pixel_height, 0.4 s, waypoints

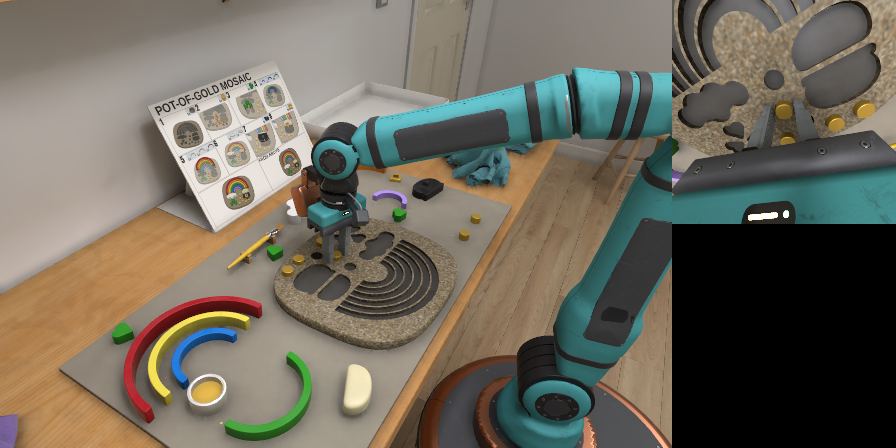R 14 602 775, 0 100 -1, -75 -1 -66, 28. Camera 645, 1 57 82, 100 -2 0

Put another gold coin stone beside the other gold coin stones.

R335247055
